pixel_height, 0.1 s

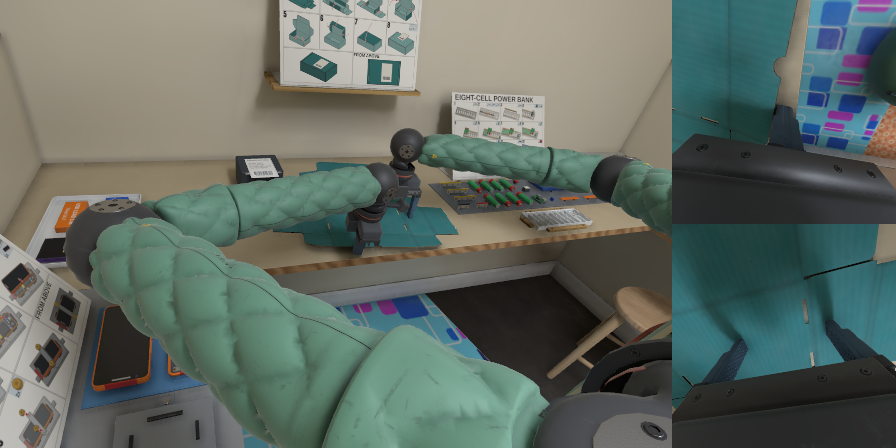R 236 586 960, 0 100 0, 99 0 16, 110. L 133 585 771, -3 98 18, 15 18 -97, 0. Base. Camera 600, 7 56 83, 99 -13 0

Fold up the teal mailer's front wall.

R388217000500500500501 L357248015502500500501 B500500500
